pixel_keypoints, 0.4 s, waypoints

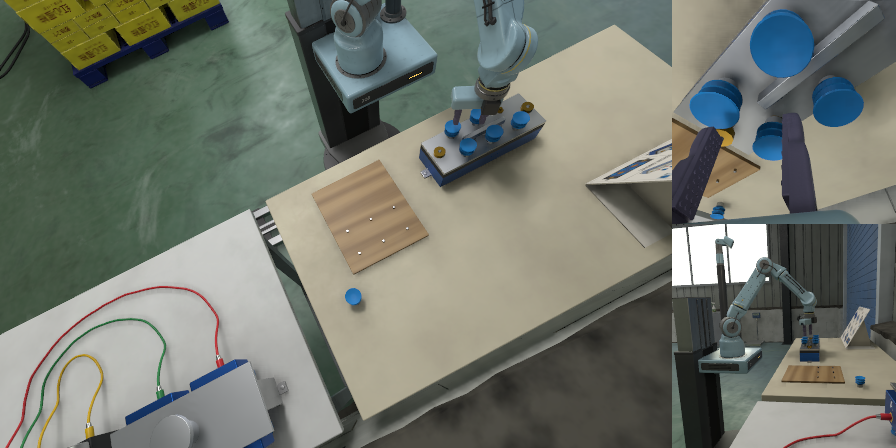R 347 -254 801, 13 40 91, 99 2 -15, 49. Base. Camera 837, -15 -37 -92

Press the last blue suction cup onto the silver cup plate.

R618354460592410461626410458 B500500500
